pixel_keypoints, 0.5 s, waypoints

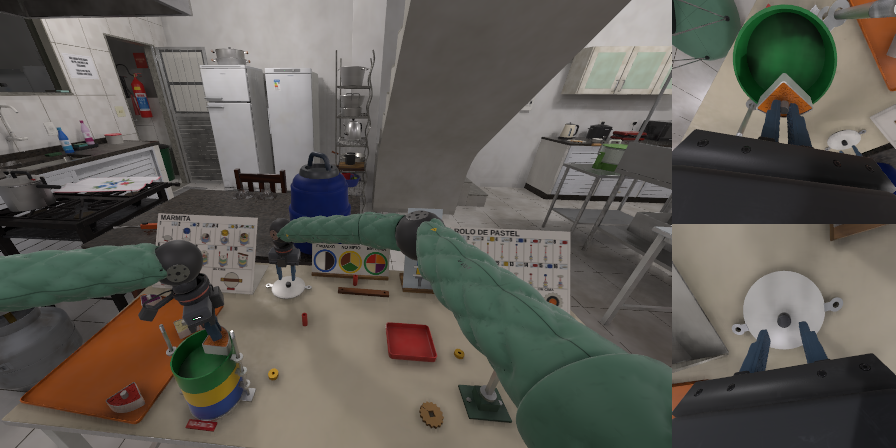R -194 208 1000, 0 89 45, 100 4 -8, 42. L -284 254 597, 12 86 49, -42 -41 81, 12. Base. Camera 704, 0 -89 -46

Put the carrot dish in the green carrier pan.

R448539501 L365624536384670524384680541 B500500500
